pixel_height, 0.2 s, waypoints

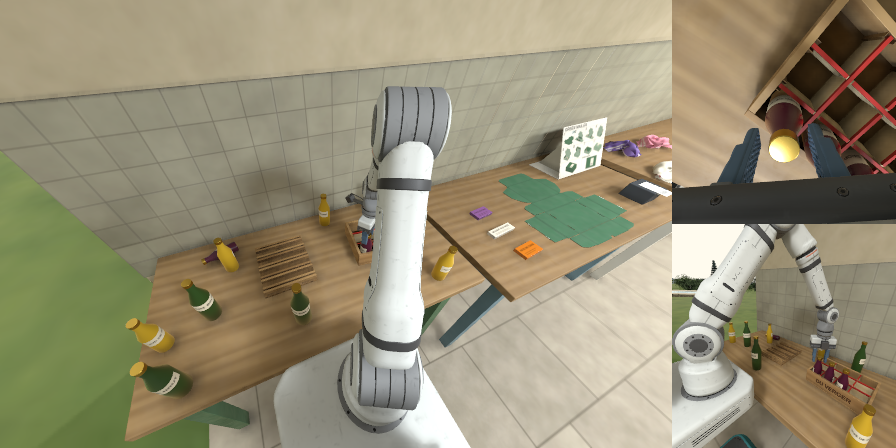R 120 635 567, 0 100 0, 50 0 87, 46. Base. Camera 769, 0 71 71, 100 0 0

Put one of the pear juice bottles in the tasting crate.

R366231158
